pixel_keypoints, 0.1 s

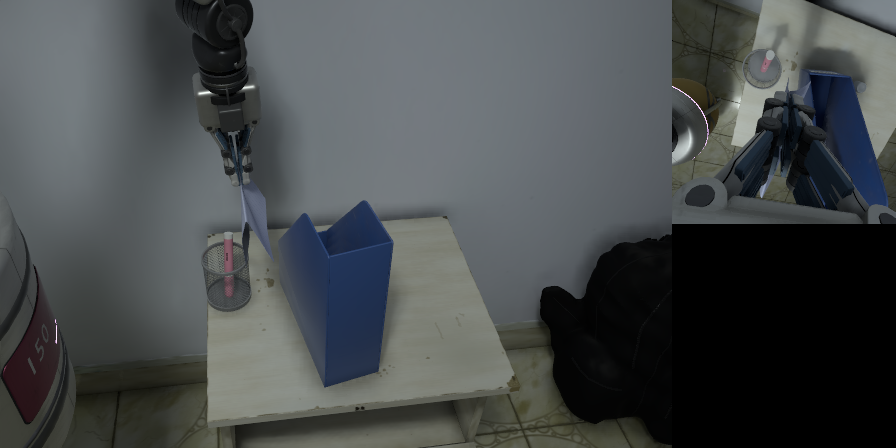R -148 -87 971, 0 67 74, 98 -16 14, 2. Camera 872, 3 -76 -65

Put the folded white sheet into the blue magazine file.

R425275507424379503435376504
